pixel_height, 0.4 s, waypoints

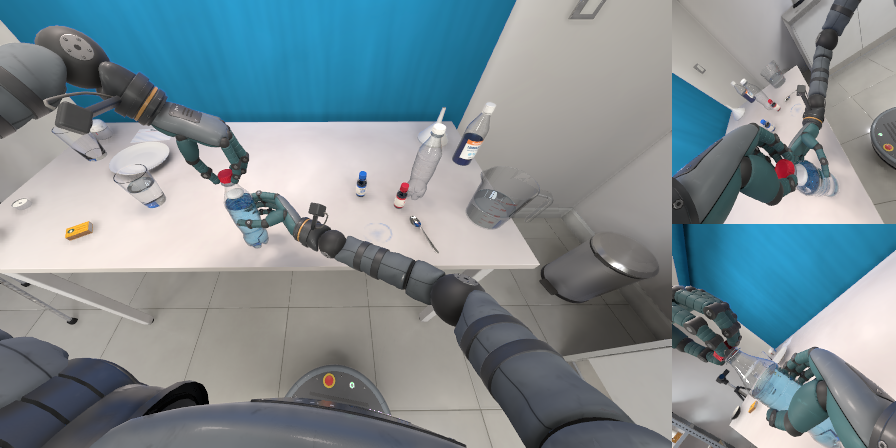R -213 403 341, -99 0 -13, -13 -2 99, 48, tips 16 16 124, 21 79 125, 4 79 125, -12 78 121, -27 76 109. L -216 294 339, 1 100 0, -98 1 -20, 22, tips 16 -29 124, 22 -63 125, 4 -67 126, -12 -59 122, -27 -61 109. Camera 530, 0 80 60, 100 0 0

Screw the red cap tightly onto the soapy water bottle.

R244212125501500500486t497527494i499486498m500492498r500497499l500500500 L225175236500590500486t501479493i499512496m500509497r500500500l500500500
